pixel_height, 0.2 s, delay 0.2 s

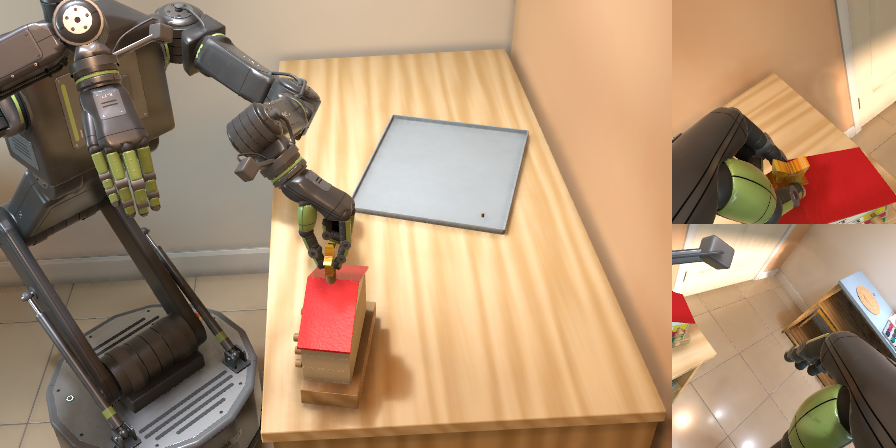R -302 639 945, 0 100 0, 43 0 -90, 96, tips 15 -12 123, 21 106 124, 4 106 125, -13 107 122, -28 104 102. L -44 792 943, 1 96 -28, -98 7 19, 0, tips 17 -36 124, 16 -58 125, 7 -45 62, -10 -43 56, -22 -42 51. Base. Camera 1000, -3 61 79, 100 4 0

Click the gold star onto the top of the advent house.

R138181360500500500500 L329269189502500501501t499494499i501506498m500500503r500501501l501500502 B500500500
